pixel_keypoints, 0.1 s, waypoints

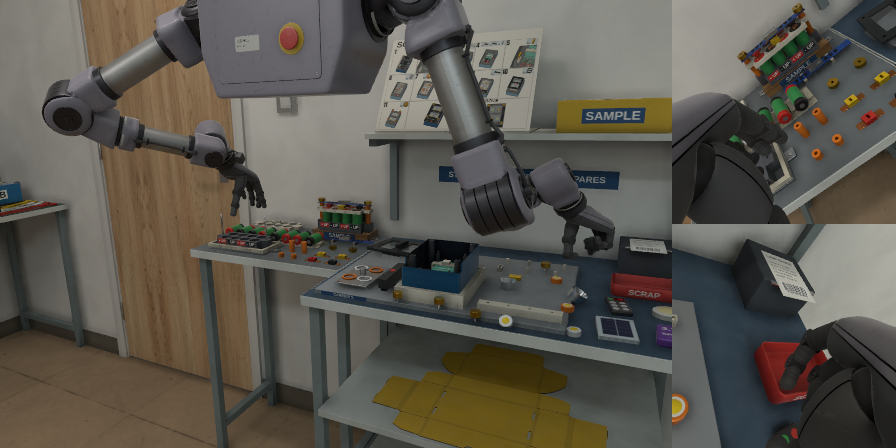R 557 77 1136, 8 96 26, 94 -15 29, 23, tips 15 20 108, 23 73 110, 5 43 74, -11 40 66, -27 38 60. L -241 -44 1383, 3 97 23, -49 22 -84, 96, tips 15 12 123, 26 -105 124, 5 -106 125, -16 -106 122, -40 -102 103. Base. Camera 451, -3 -97 -23

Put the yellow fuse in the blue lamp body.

R736469517733550507742544512t500500500i500500500m500500499r500500500l500501500 L408409500t500500500 B500500500
